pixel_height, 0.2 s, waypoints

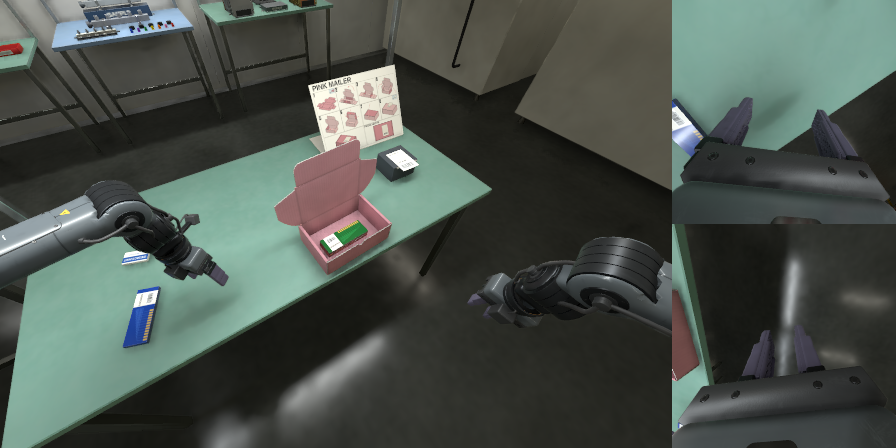R 333 570 208, -4 97 23, 74 19 -65, 30. L -335 605 300, 14 99 3, 95 -13 -28, 81. Base. Head 8 52. Camera 713, 0 79 61, 100 0 0

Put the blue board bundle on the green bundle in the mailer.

R481305144500499499500 L168289093481474508500 B500500500
